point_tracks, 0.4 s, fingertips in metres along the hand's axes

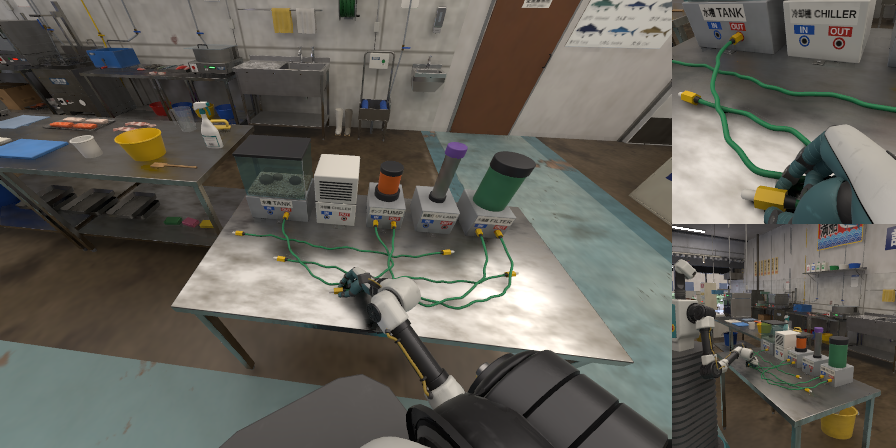R 17 210 715, -66 58 48, -3 -66 75, 5, tips 15 32 124, 15 61 125, 7 44 68, -10 40 60, -21 40 54. Base. Head -24 42. Camera 659, 1 -72 -69
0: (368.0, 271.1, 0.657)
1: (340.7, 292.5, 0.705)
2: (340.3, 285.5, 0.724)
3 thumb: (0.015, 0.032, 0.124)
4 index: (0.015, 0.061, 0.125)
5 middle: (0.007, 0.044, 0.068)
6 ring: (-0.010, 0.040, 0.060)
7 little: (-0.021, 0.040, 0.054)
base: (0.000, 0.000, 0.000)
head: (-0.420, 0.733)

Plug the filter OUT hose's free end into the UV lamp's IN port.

0: (373.5, 266.8, 0.655)
1: (342.6, 286.0, 0.699)
2: (342.3, 280.5, 0.714)
3 thumb: (0.017, 0.054, 0.116)
4 index: (0.019, 0.041, 0.116)
5 middle: (0.007, 0.044, 0.063)
6 ring: (-0.010, 0.041, 0.057)
7 little: (-0.022, 0.041, 0.051)
head: (-0.418, 0.733)
